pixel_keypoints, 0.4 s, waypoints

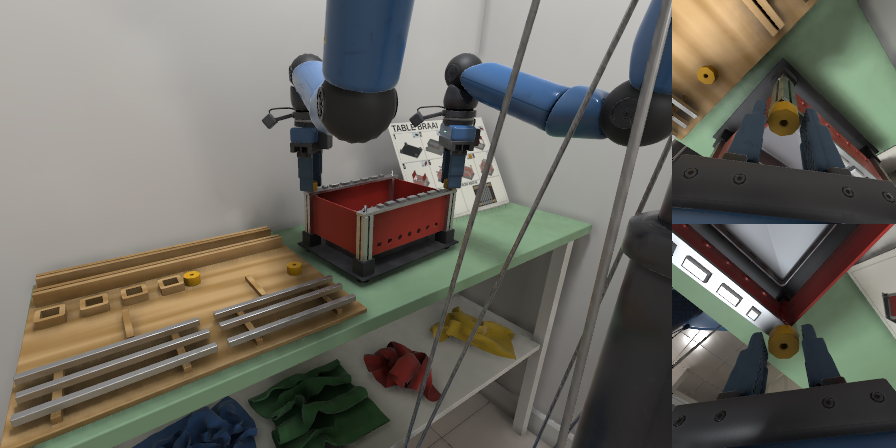R 260 -99 827, -1 94 35, 0 -35 94, 37. L -55 -90 810, 0 94 35, 33 -33 88, 37. Base. Camera 362, 0 -94 -35

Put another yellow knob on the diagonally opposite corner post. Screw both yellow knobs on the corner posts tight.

R620353500626437513601431488 L473354500468433497480441503 B500500500
